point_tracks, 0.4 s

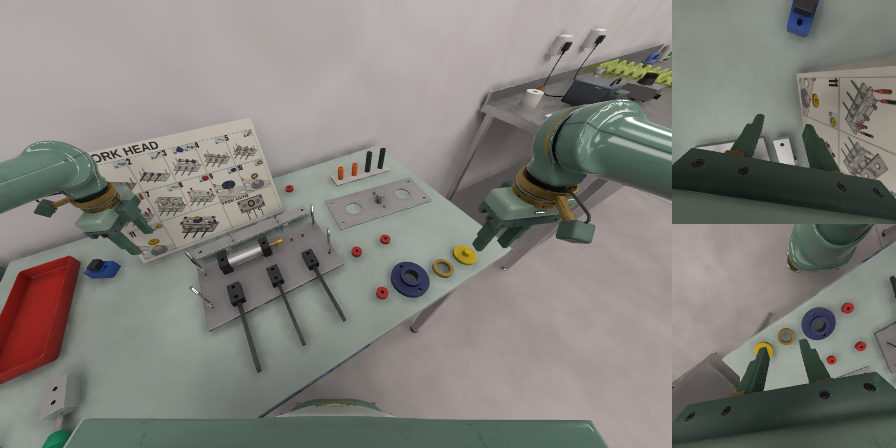R 299 35 428, 0 66 75, -99 11 -10, 43. L -478 38 548, 0 67 74, -11 -74 67, 54. Base. Head 0 49. Camera 555, 0 -66 -75
0: (533.6, 193.5, 0.338)
1: (506.6, 239.3, 0.431)
2: (476.4, 243.0, 0.425)
10: (101.5, 202.2, 0.458)
11: (146.3, 227.1, 0.572)
12: (131.9, 251.0, 0.523)
base: (0.000, 0.000, 0.000)
head: (0.003, 0.851)

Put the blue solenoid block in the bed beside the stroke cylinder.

0: (533.5, 193.5, 0.338)
1: (506.6, 239.3, 0.431)
2: (476.4, 243.0, 0.425)
10: (54.0, 212.1, 0.457)
11: (108.6, 235.2, 0.571)
12: (89.4, 259.9, 0.521)
base: (0.000, 0.000, -0.001)
